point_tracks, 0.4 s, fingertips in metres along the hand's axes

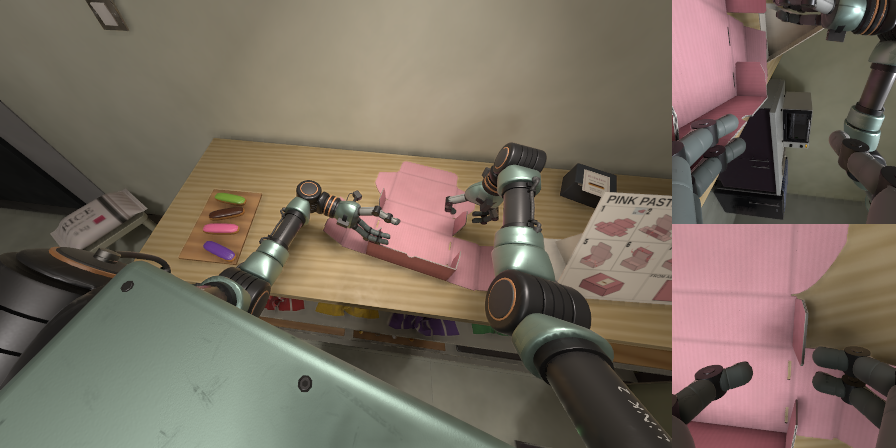R 373 -24 745, -5 45 89, 96 27 -8, 47, tips 0 -34 131, 12 30 131, -12 30 131. L 138 17 671, 91 39 -13, 9 -50 -86, 77, tips 0 49 146, 12 -48 147, -12 -42 147. Base. Camera 697, 0 -57 -82
0: (486.0, 191.9, 0.638)
1: (450.8, 211.9, 0.747)
2: (473.6, 217.9, 0.742)
3 thumb: (0.000, -0.034, 0.131)
4 index: (0.012, 0.030, 0.131)
5 middle: (-0.012, 0.030, 0.131)
10: (345.7, 211.9, 0.687)
11: (392.6, 219.9, 0.629)
12: (382.8, 237.6, 0.713)
13 thumb: (0.000, 0.049, 0.146)
14 index: (0.012, -0.048, 0.147)
15 middle: (-0.012, -0.042, 0.147)
base: (0.000, 0.000, 0.000)

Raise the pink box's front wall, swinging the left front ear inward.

0: (488.7, 191.1, 0.644)
1: (456.6, 211.2, 0.756)
2: (477.2, 215.9, 0.748)
3 thumb: (0.000, -0.030, 0.130)
4 index: (0.012, 0.027, 0.130)
5 middle: (-0.012, 0.027, 0.131)
10: (344.3, 217.9, 0.703)
11: (391.3, 222.5, 0.633)
12: (380.0, 245.1, 0.736)
14 index: (0.012, -0.066, 0.143)
15 middle: (-0.012, -0.075, 0.140)
